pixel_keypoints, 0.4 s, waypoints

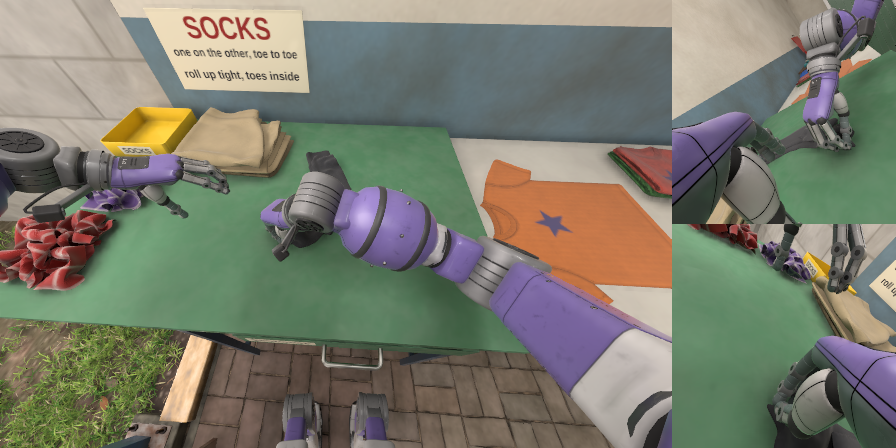R -118 36 516, 0 57 82, -78 -52 36, 0, tips 16 48 120, 21 56 124, 4 58 124, -12 56 122. L -278 -49 466, 34 42 84, -86 50 10, 92, tips 15 7 124, 21 -100 126, 4 -100 125, -13 -101 122. Base. Head 0 55. Camera 1277, 0 -57 -82

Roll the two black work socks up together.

R437470497452525493444515498t501511495i499490496m501495499r500498500 L305408500346483499387444501t500500500i500501499m500501499r500500500 B500500500
